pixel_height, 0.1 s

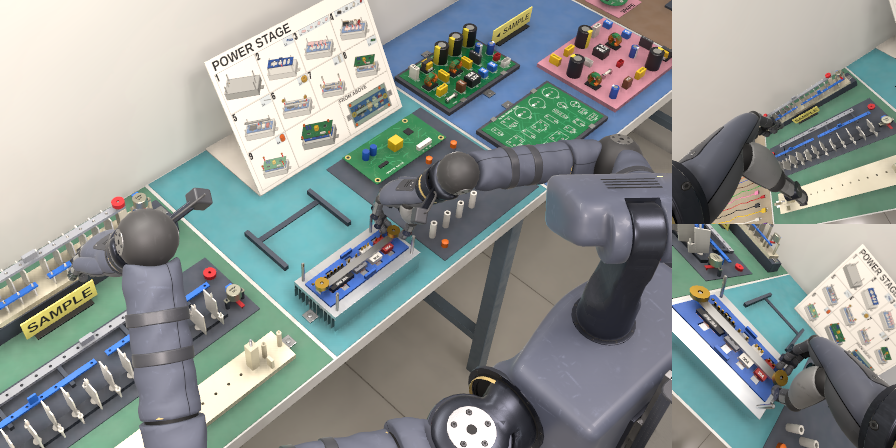R 122 1255 1087, 0 100 0, -85 0 53, 23, tips 15 28 124, 24 66 125, 6 65 125, -10 40 66, -22 39 59. L -287 980 741, 0 100 0, 77 0 -64, 96, tips 15 12 123, 21 -106 124, 4 -106 125, -13 -107 122, -28 -104 102. Base. Camera 1333, 1 75 66, 100 -1 0

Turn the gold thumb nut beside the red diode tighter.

R393228077500500500495t500502500i500495500m500500500r500500499l500500500 L125285353 B500500500
